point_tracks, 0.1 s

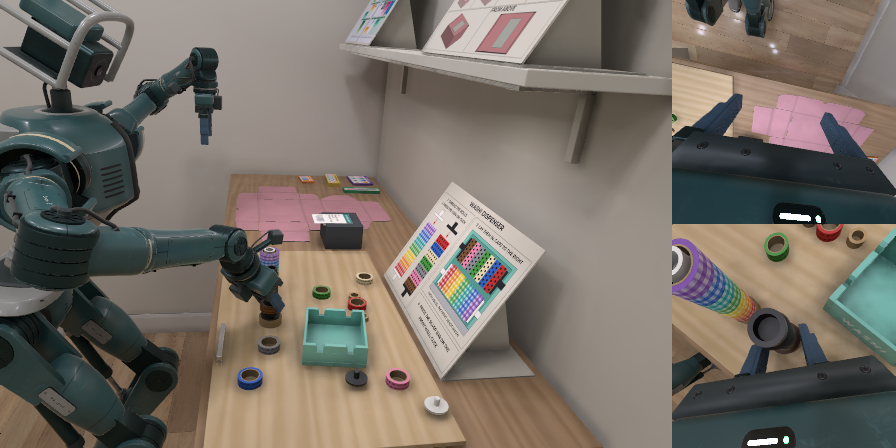R -138 160 1016, 27 61 75, 81 27 -52, 41. L -371 -252 1399, -7 93 36, -16 -36 92, 110. Base. Camera 581, 7 -93 -36
0: (245.2, 269.3, 0.926)
1: (258.2, 295.0, 1.032)
2: (279.8, 305.3, 1.000)
10: (204.2, 91.9, 1.356)
11: (207.3, 130.6, 1.459)
12: (203.5, 139.7, 1.339)
base: (0.000, 0.000, 0.000)

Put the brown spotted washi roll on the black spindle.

0: (245.1, 273.9, 0.930)
1: (255.7, 298.0, 1.039)
2: (282.3, 310.7, 1.000)
10: (204.2, 91.9, 1.356)
11: (207.3, 130.7, 1.459)
12: (203.4, 139.7, 1.339)
